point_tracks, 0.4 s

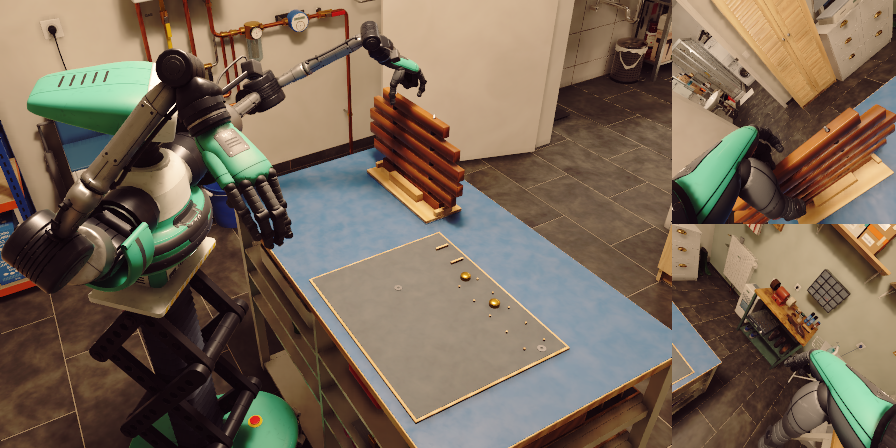R -112 -11 884, 4 81 59, 70 39 -59, 96, tips 15 -12 123, 21 106 124, 4 106 125, -13 107 122, -28 104 102. L 203 -363 1780, 6 80 60, -91 29 -30, 50, tips 15 -1 124, 15 -87 122, 6 -43 75, -10 -40 67, -21 -39 60. Base. Camera 1096, -5 -81 -58
0: (245.2, 140.1, 0.814)
1: (231.4, 199.9, 0.919)
2: (282.7, 231.5, 0.850)
3: (0.015, -0.012, 0.123)
4: (0.021, 0.106, 0.124)
5: (0.004, 0.106, 0.125)
6: (-0.013, 0.107, 0.122)
7: (-0.028, 0.104, 0.102)
10: (406.5, 55.4, 1.709)
11: (395.4, 98.6, 1.770)
12: (416.6, 93.0, 1.791)
13: (0.015, -0.001, 0.124)
14: (0.015, -0.087, 0.122)
15: (0.006, -0.043, 0.075)
16: (-0.010, -0.040, 0.067)
17: (-0.021, -0.039, 0.060)
base: (0.000, 0.000, 0.000)

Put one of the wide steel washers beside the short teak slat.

0: (244.7, 140.3, 0.814)
1: (231.1, 200.1, 0.919)
2: (282.3, 231.7, 0.849)
10: (397.6, 77.2, 1.665)
11: (390.3, 119.7, 1.729)
12: (404.5, 116.0, 1.743)
13: (0.016, -0.018, 0.107)
14: (0.017, -0.069, 0.108)
15: (0.006, -0.043, 0.074)
17: (-0.021, -0.039, 0.059)
